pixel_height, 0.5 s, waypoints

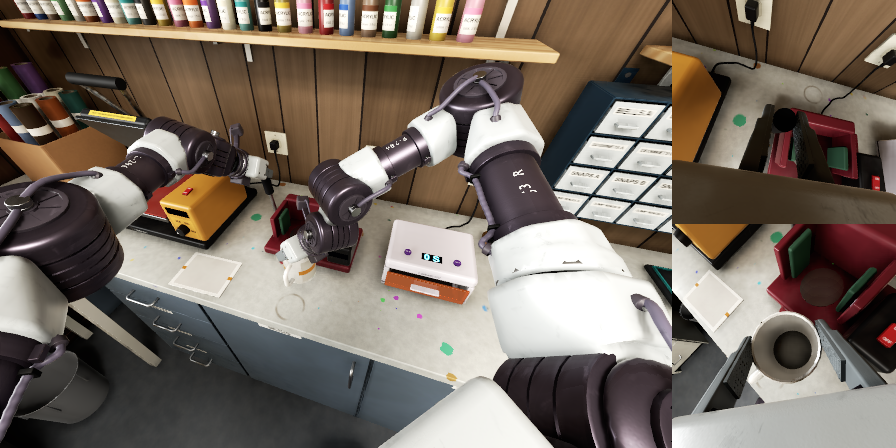R -96 477 422, -40 77 50, 78 0 62, 79. L -195 390 623, 23 64 73, 96 0 -29, 25. Camera 609, 0 68 73, 100 -1 0

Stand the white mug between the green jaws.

R287229137500517500485 L262171223501498500490
